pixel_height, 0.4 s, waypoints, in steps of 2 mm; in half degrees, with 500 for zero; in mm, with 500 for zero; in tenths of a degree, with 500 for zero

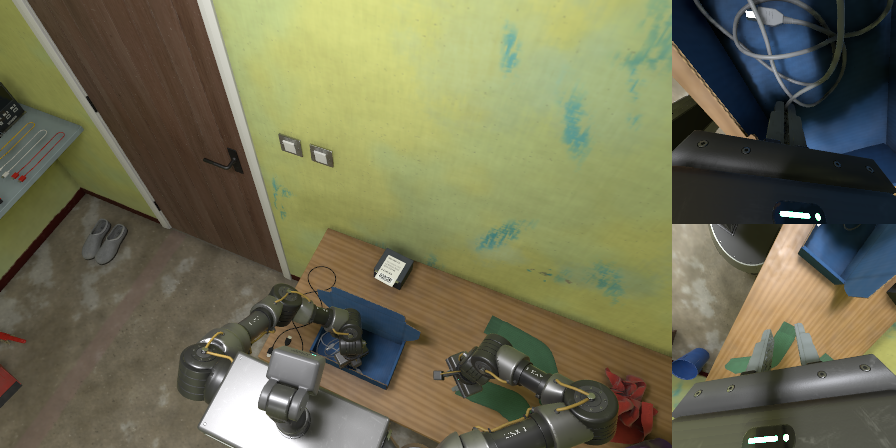R 271 1471 359, -15 99 6, -35 -11 93, 30. L -25 1767 503, 0 100 0, 88 0 47, 3. Base. Camera 1793, -4 85 52, 100 5 0

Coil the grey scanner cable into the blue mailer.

R452380161501500501501 L354359018500491500497 B500500500
